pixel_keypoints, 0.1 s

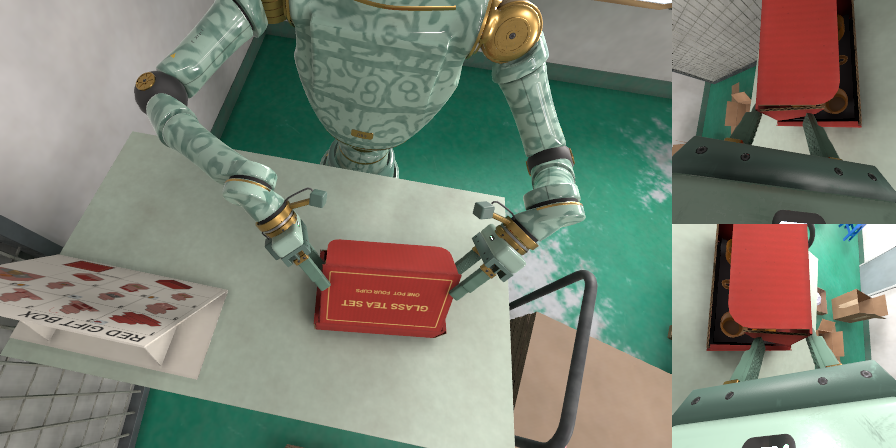R -29 93 622, 53 74 40, 15 39 -91, 57. L 225 111 623, -64 67 39, 18 -36 92, 57. Base. Camera 771, 4 -43 -90

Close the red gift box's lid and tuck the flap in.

R445505502479558507488584519 L671528502617573506617599518 B500500500
